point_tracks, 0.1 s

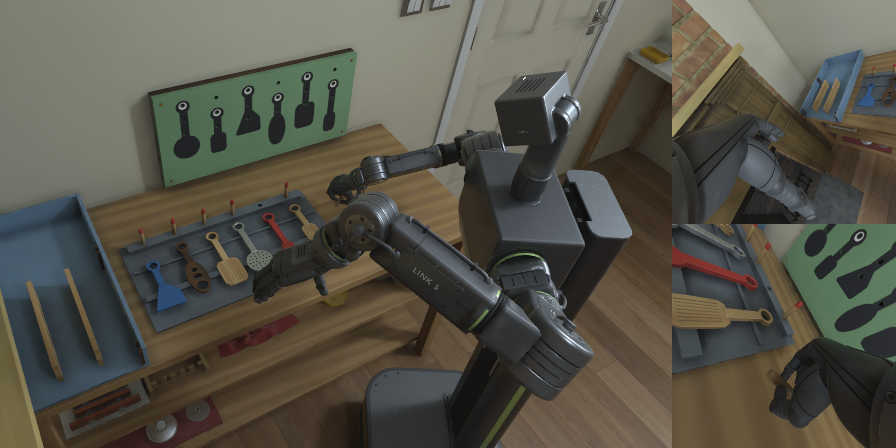R 8 -68 1788, -5 63 78, -88 -40 26, 2, tips 14 27 90, 15 47 92, 5 37 54, -9 36 49, -18 34 44. L -69 102 913, -10 69 72, 100 6 7, 81, tips 13 10 103, 18 -89 104, 3 -90 105, -11 -90 102, -24 -88 86. Base. Camera 1276, 10 -69 -71
0: (339.9, 173.8, 1.695)
1: (340.7, 202.2, 1.785)
2: (334.3, 199.4, 1.791)
3: (0.014, 0.027, 0.090)
4: (0.015, 0.047, 0.092)
5: (0.005, 0.037, 0.054)
6: (-0.009, 0.036, 0.049)
7: (-0.018, 0.034, 0.044)
10: (294.8, 236.2, 0.827)
11: (323.0, 289.5, 0.917)
12: (259.0, 286.0, 0.910)
13: (0.013, 0.010, 0.103)
14: (0.018, -0.089, 0.104)
15: (0.003, -0.090, 0.105)
16: (-0.011, -0.090, 0.102)
17: (-0.024, -0.088, 0.086)
base: (0.000, 0.000, 0.000)

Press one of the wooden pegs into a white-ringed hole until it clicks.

0: (343.2, 181.6, 1.720)
1: (343.8, 209.1, 1.810)
2: (338.1, 206.5, 1.816)
3: (0.015, 0.032, 0.088)
4: (0.016, 0.042, 0.090)
10: (294.6, 236.4, 0.828)
11: (322.8, 289.7, 0.917)
12: (258.8, 286.2, 0.910)
